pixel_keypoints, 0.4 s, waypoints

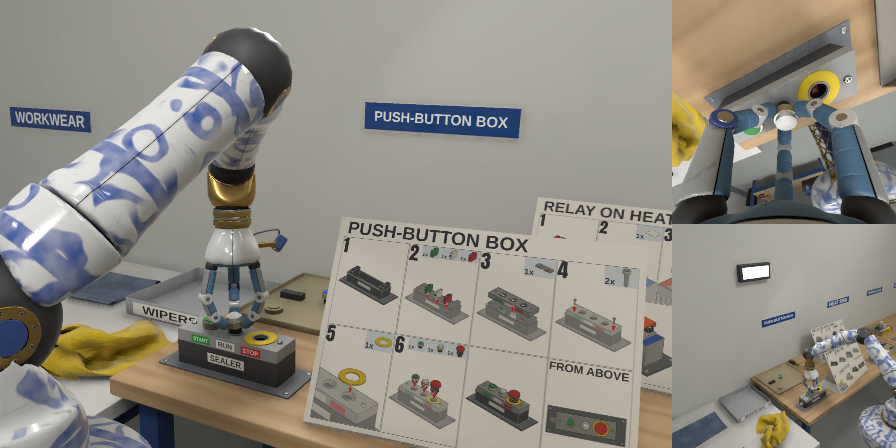R -164 152 987, 0 99 11, 15 11 -98, 24, tips 0 -19 146, 18 10 146, -17 11 146. Base. Camera 468, 3 -97 -23

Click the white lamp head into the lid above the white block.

R397530501398637493398643508t500509496i486492494m512493494 B499500500
